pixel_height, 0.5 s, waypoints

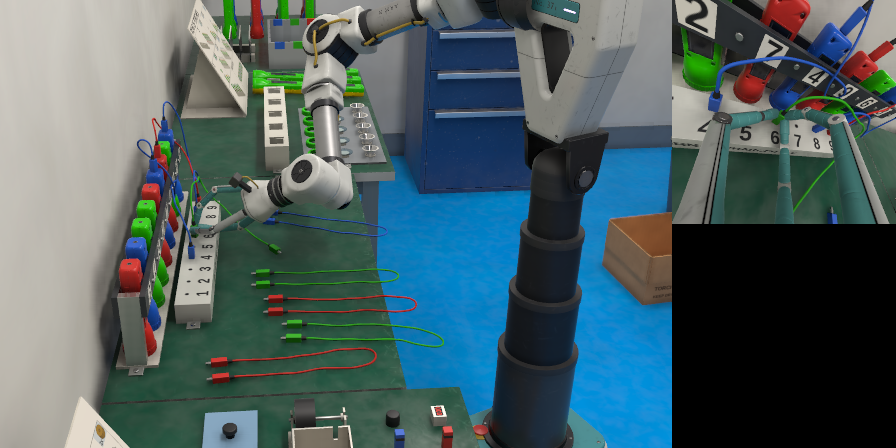R -284 800 1560, -83 49 28, 27 -10 96, 6, tips 0 -15 199, 7 3 197, -4 4 198. Base. Camera 863, 0 45 89, 100 0 0

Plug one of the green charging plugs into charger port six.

R198225062500500498507t500496501i504501500m496502500 B500500500
